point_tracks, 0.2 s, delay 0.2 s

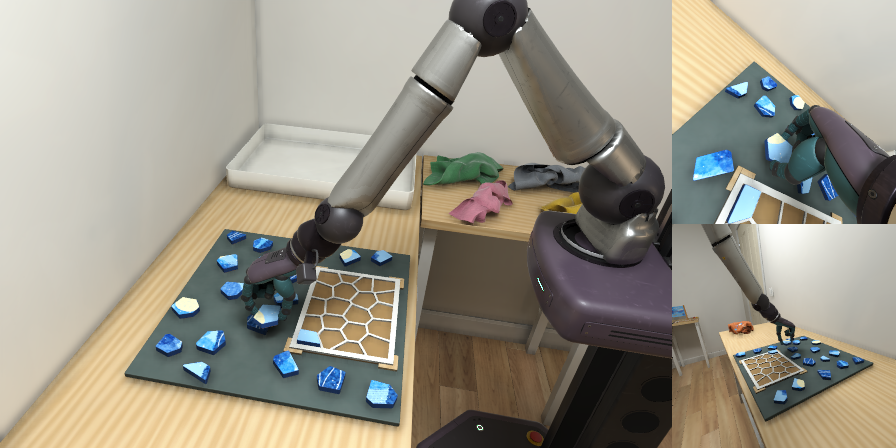R -123 158 854, -7 84 53, -98 -15 11, 22, tips 15 20 125, 15 71 126, 7 43 68, -10 41 60, -21 40 55. Base. Camera 659, 5 -85 -53
0: (265.8, 256.9, 0.790)
1: (277.9, 312.5, 0.852)
2: (255.3, 308.6, 0.856)
3: (0.015, 0.020, 0.125)
4: (0.015, 0.071, 0.126)
5: (0.007, 0.043, 0.068)
6: (-0.010, 0.041, 0.060)
7: (-0.021, 0.040, 0.055)
base: (0.000, 0.000, 0.000)

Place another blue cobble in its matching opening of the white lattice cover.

0: (293.7, 235.8, 0.845)
1: (299.7, 286.8, 0.912)
2: (286.2, 289.6, 0.903)
3: (0.015, 0.026, 0.123)
4: (0.015, 0.064, 0.124)
5: (0.007, 0.043, 0.067)
6: (-0.010, 0.041, 0.061)
7: (-0.021, 0.040, 0.054)
